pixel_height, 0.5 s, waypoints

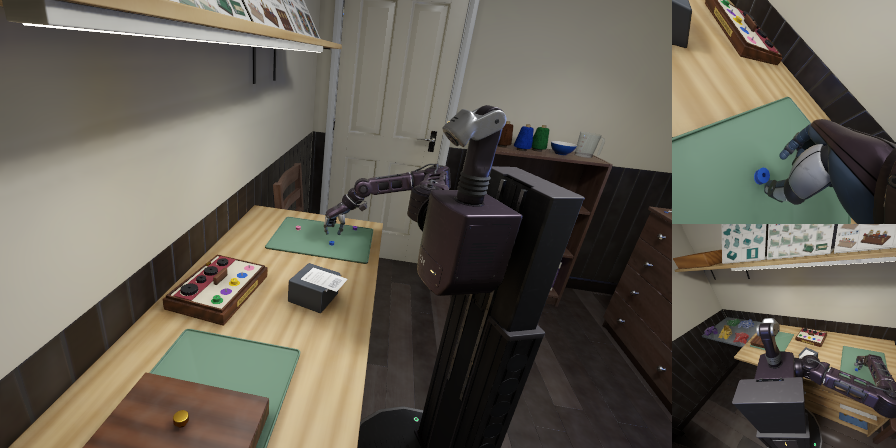R 41 611 1300, 0 100 0, -99 0 -10, 19, tips 13 17 105, 13 61 106, 5 36 62, -9 34 55, -18 32 50. Base. Camera 669, 3 41 91, 100 -8 0

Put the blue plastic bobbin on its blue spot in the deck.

R331236034500500500500t500502500i500499500m500500500r500500500l501500499 B500500500
